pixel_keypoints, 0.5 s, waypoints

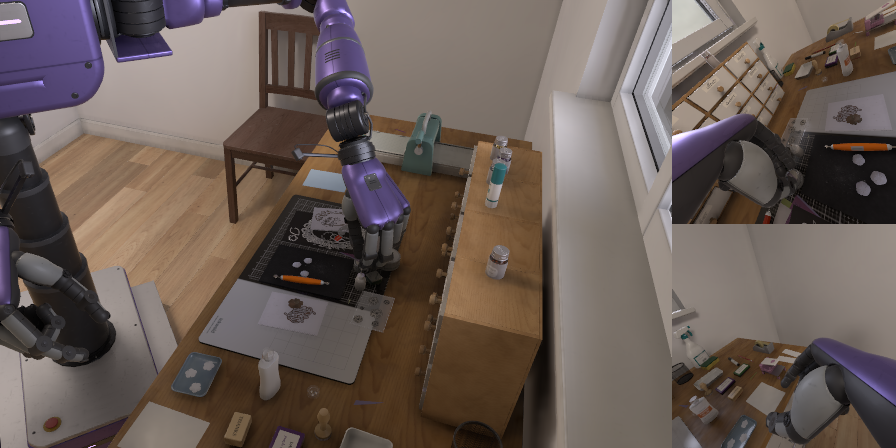R -451 196 971, 71 57 42, -6 64 -77, 37, tips 27 38 218, 26 126 219, 11 76 130, -17 70 116, -37 68 104. L 70 81 1347, -3 78 62, -50 -55 67, 14, tips 27 -62 217, 42 -102 219, 12 -101 219, -17 -70 115, -37 -68 104. Camera 1684, 4 -79 -61

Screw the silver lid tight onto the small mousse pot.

R190609500259641502245680498t500500500i500500500m500500500r500500500l500499500 L530494510524541512528557506t499503502i500501500m499500501r500500499l501500500
